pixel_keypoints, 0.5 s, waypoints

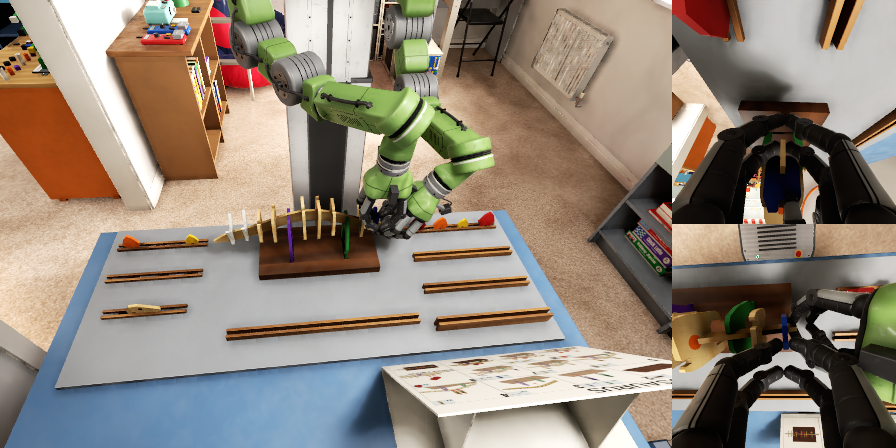R 91 -9 760, -8 65 76, 99 -2 12, 5, tips 17 -8 146, 18 13 146, -18 7 146, -18 -8 145. L 117 14 830, -60 59 54, 12 73 -67, 0, tips 18 7 146, 18 -6 146, -18 -10 147, -18 9 146. Base. Camera 698, 4 -68 -74

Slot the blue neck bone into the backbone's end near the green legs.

R550417492538480494546480493t501504500i500495500m500497501r500504501 L585460500549512500547503500t500497499i500503498m500505498r500494498 B500500500
